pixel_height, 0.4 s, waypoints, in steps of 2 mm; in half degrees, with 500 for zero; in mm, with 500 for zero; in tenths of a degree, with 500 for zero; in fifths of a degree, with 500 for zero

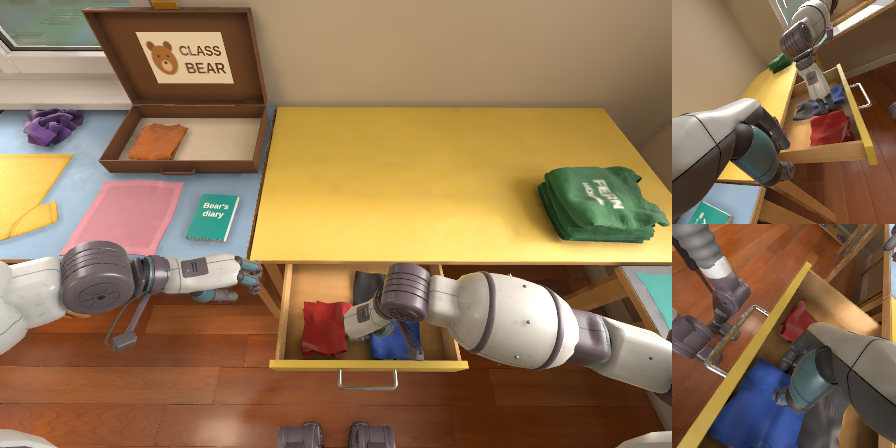R 99 740 143, 37 93 0, -93 37 1, 31, tips 21 32 153, 30 84 154, 6 83 155. L -206 593 200, 16 98 7, -89 17 -42, 26, tips 21 -35 153, 30 -81 155, 6 -82 155. Base. Head 0 58. Camera 1411, 0 85 53, 100 0 0

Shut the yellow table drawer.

R372331335500500509499t500500500i500500500m500501500 L240290409500500500501t500500500i500500500m500500500 B500500500
